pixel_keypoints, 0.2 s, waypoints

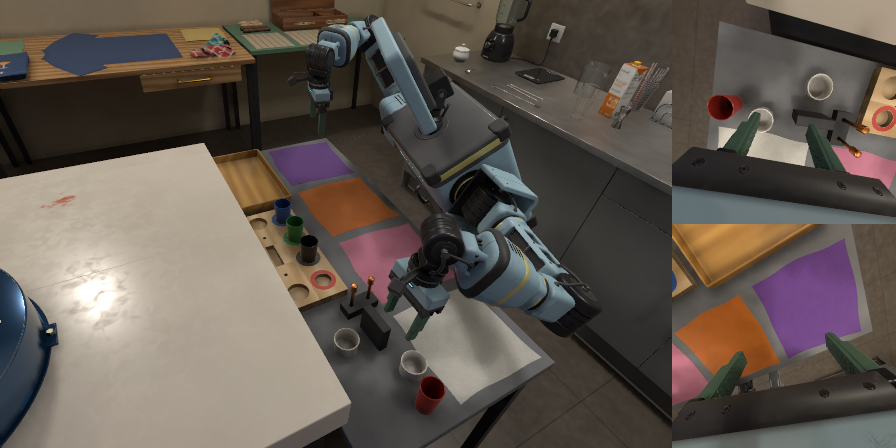R -63 -343 1320, -7 76 65, -27 -64 72, 110. L 130 193 791, -25 80 55, -47 -59 65, 64. Base. Camera 1604, 7 -76 -65

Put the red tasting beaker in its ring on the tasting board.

R482294500485360500476333500 L616622436576661443605714439 B500500500
